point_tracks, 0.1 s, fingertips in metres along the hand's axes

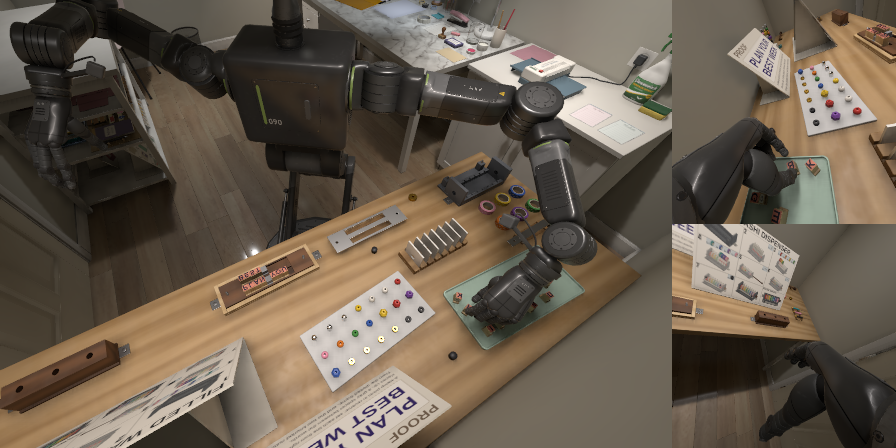R -547 -132 657, 0 59 81, -15 80 -58, 96, tips 15 -12 123, 21 106 124, 4 106 125, -13 107 122, -28 104 102. L 306 180 668, -21 47 86, 65 -60 48, 10, tips 15 -29 124, 15 -65 126, 7 -44 74, -10 -40 66, -22 -39 59. Base. Camera 694, 0 -59 -81
0: (41.5, 114.5, 0.560)
1: (101.0, 145.6, 0.690)
2: (66.9, 181.9, 0.623)
3 thumb: (0.015, -0.012, 0.123)
4 index: (0.021, 0.106, 0.124)
5 middle: (0.004, 0.106, 0.125)
6 ring: (-0.013, 0.107, 0.122)
7 little: (-0.028, 0.104, 0.102)
10: (510.9, 288.8, 0.565)
11: (475.4, 298.9, 0.675)
12: (469.6, 308.7, 0.661)
13 thumb: (0.015, -0.029, 0.124)
14 index: (0.015, -0.065, 0.126)
15 middle: (0.007, -0.044, 0.074)
16 ring: (-0.010, -0.040, 0.066)
17 little: (-0.022, -0.039, 0.059)
base: (0.000, 0.000, 0.000)

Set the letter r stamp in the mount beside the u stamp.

0: (41.5, 114.5, 0.559)
1: (101.0, 145.7, 0.690)
2: (66.9, 182.0, 0.623)
10: (509.8, 289.6, 0.567)
11: (474.6, 299.4, 0.678)
12: (468.8, 309.3, 0.663)
16 ring: (-0.010, -0.040, 0.065)
17 little: (-0.021, -0.039, 0.060)
